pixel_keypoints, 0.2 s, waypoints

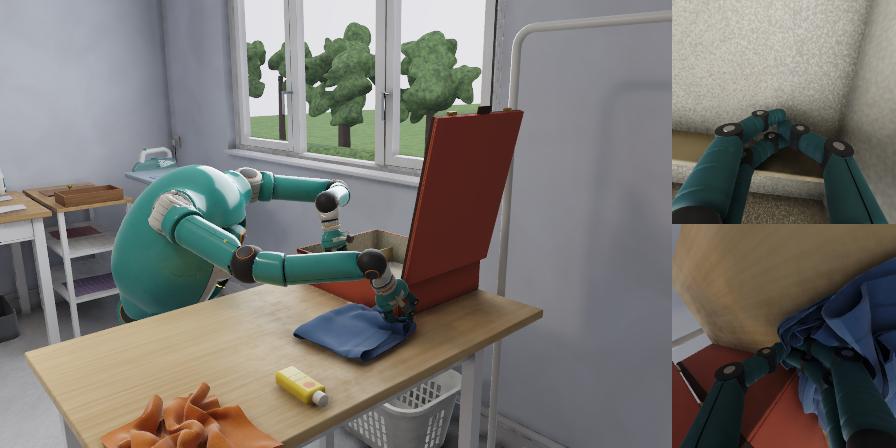R 186 245 1448, 44 65 62, -75 65 -14, 0, tips 0 -4 144, 12 12 145, -12 8 148. L 11 161 1773, 17 98 11, -70 20 -69, 0, tips 0 1 141, 12 -6 146, -12 7 140. Base. Camera 624, -1 -97 -25

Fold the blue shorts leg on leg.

R554602498574637498568645498t500525484i500482492m500475486 L496519500499576498506573502t500505503i500501500m500487507 B500500500
